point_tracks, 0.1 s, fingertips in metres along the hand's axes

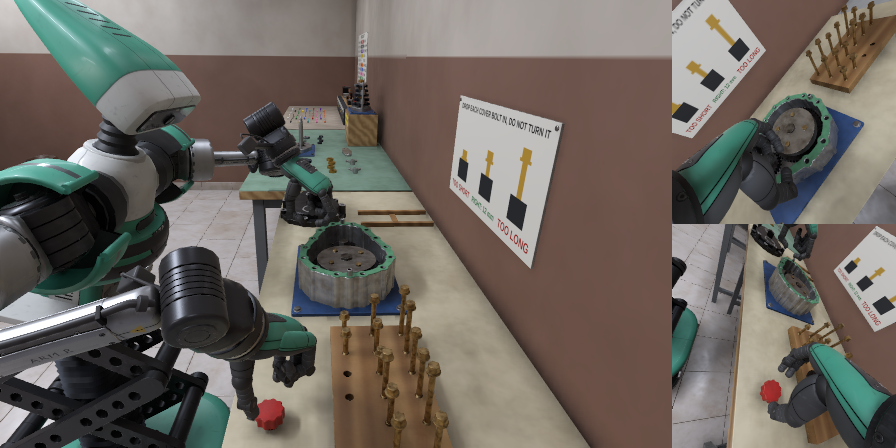R -81 202 494, -1 93 37, 47 -33 82, 46, tips 15 16 125, 24 77 126, 6 77 125, -10 40 66, -21 39 60. L -53 4 822, -5 92 39, -95 -16 28, 13, tips 17 -27 106, 18 -67 108, 6 -44 74, -10 -40 66, -22 -39 59. Base. Camera 429, 1 -92 -38
0: (262.3, 305.4, 0.449)
1: (250.4, 408.6, 0.467)
2: (283.4, 372.6, 0.521)
3 thumb: (0.015, 0.016, 0.125)
4 index: (0.024, 0.077, 0.126)
5 middle: (0.006, 0.077, 0.125)
6 ring: (-0.010, 0.040, 0.066)
7 little: (-0.021, 0.039, 0.060)
10: (309.9, 166.8, 0.776)
11: (301.0, 223.4, 0.827)
12: (316.2, 226.1, 0.818)
13 thumb: (0.017, -0.027, 0.106)
14 index: (0.018, -0.067, 0.108)
15 middle: (0.006, -0.044, 0.074)
16 ring: (-0.010, -0.040, 0.066)
17 little: (-0.022, -0.039, 0.059)
base: (0.000, 0.000, 0.000)

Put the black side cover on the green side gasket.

0: (262.3, 305.4, 0.449)
1: (250.4, 408.6, 0.467)
2: (283.4, 372.7, 0.521)
6 ring: (-0.010, 0.041, 0.067)
10: (310.0, 167.0, 0.776)
11: (299.4, 223.3, 0.828)
12: (318.0, 226.6, 0.817)
13 thumb: (0.018, -0.020, 0.115)
14 index: (0.017, -0.076, 0.119)
15 middle: (0.006, -0.045, 0.086)
17 little: (-0.021, -0.039, 0.059)
